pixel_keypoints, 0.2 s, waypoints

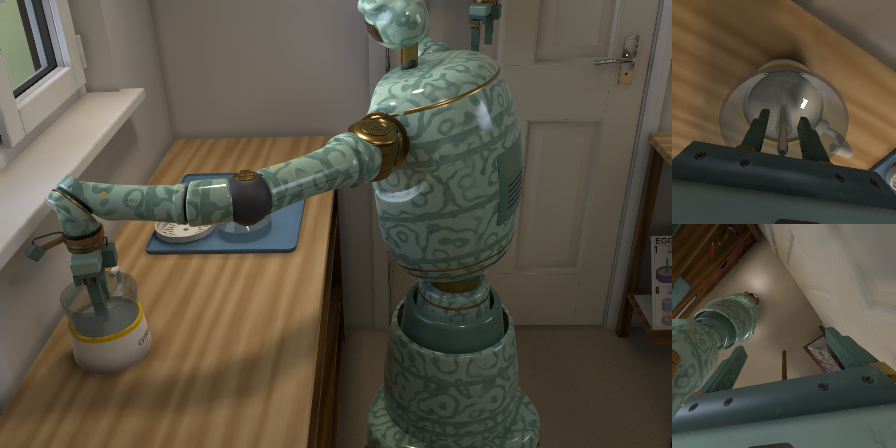R 410 -501 1961, 5 87 49, 47 -45 76, 110. L -432 142 1288, 6 87 49, -19 -48 86, 40. Base. Camera 1651, -5 -87 -49

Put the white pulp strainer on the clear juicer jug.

R646167500 L245490478261563479258590478 B500500500
